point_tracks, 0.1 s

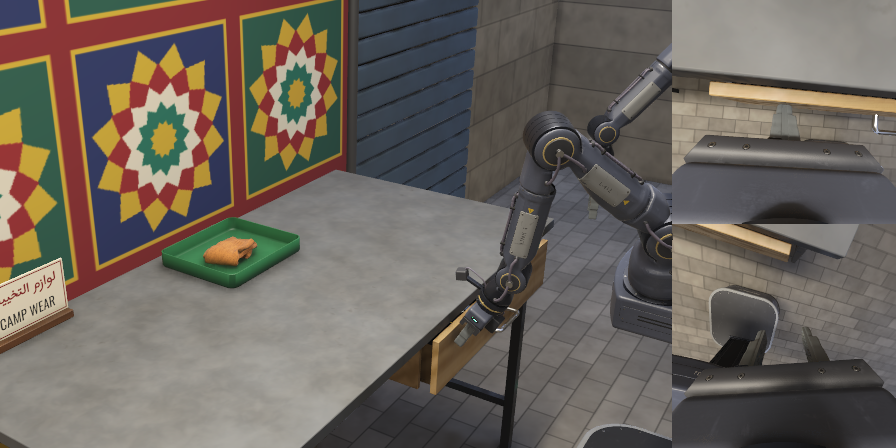R 689 -36 2254, -1 92 39, 23 -37 90, 50. L 283 261 1892, -41 70 58, 54 -33 77, 0. Base. Camera 1714, 1 -92 -39
0: (597.2, 167.3, 2.207)
1: (592.0, 214.3, 2.222)
2: (590.9, 204.9, 2.285)
10: (487.6, 304.2, 1.822)
11: (462.2, 336.7, 1.900)
12: (458.4, 340.6, 1.884)
base: (0.000, 0.000, 0.000)

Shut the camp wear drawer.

0: (597.1, 167.3, 2.208)
1: (592.0, 214.3, 2.222)
2: (590.8, 205.0, 2.285)
10: (484.3, 303.2, 1.824)
11: (458.1, 335.0, 1.902)
12: (454.3, 338.8, 1.887)
